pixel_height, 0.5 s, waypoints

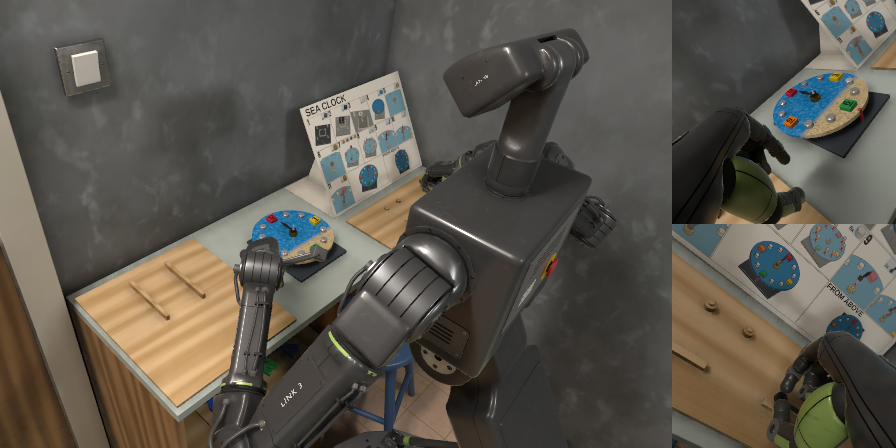R 350 832 1241, -6 100 5, -74 -7 67, 1, tips 18 33 107, 18 56 109, 7 44 71, -10 40 62, -21 40 56. L -50 765 812, 17 93 31, 31 25 -92, 15, tips 15 -26 124, 15 -68 125, 6 -43 74, -10 -41 66, -22 -39 60. Base. Camera 864, 6 61 79, 100 -9 0

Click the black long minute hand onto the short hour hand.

R415188074500468499499t500504499i500497498m500500498r500501498l500501499 L276273100500500500499t500500500i499501500m500500500r500500499l500500500 B500500500
